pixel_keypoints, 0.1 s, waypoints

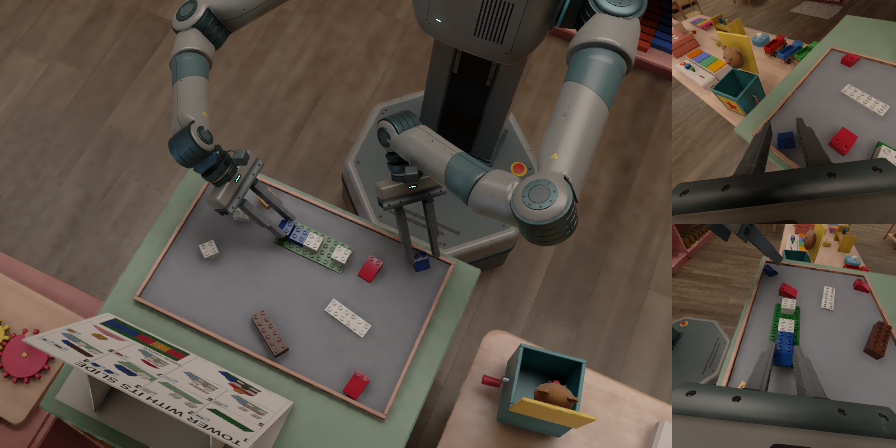R -109 1 1695, 65 59 48, -45 81 -38, 30. L 175 61 1656, 21 92 32, -96 26 -13, 42. Base. Camera 2365, 1 -42 -91

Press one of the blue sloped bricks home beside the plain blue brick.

R408450503451496499446508506 L575461499571550499599537499 B500500500
